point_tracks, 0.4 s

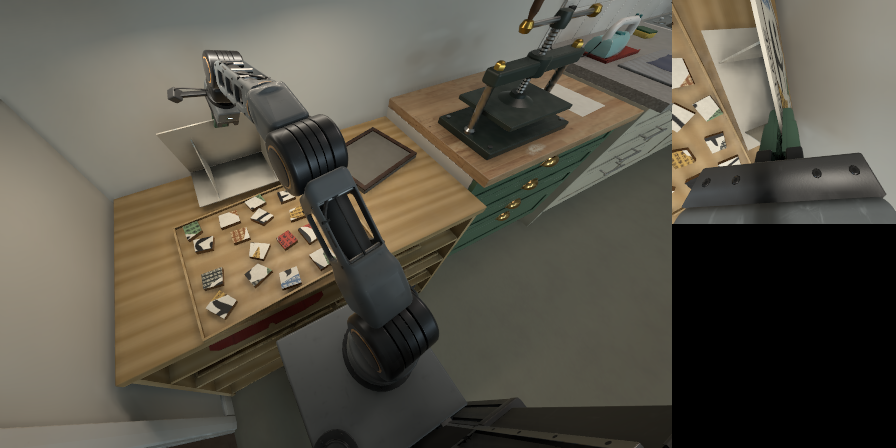R -319 -284 709, -44 23 87, -40 -92 4, 3. Base. Head -27 54. Camera 666, 0 -59 -81
0: (222.0, 90.6, 0.605)
1: (221.0, 123.9, 0.708)
2: (217.9, 116.5, 0.709)
base: (0.000, 0.000, 0.000)
head: (-0.476, 0.943)

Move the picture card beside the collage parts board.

0: (225.2, 98.8, 0.620)
1: (223.6, 129.7, 0.724)
2: (221.0, 123.3, 0.725)
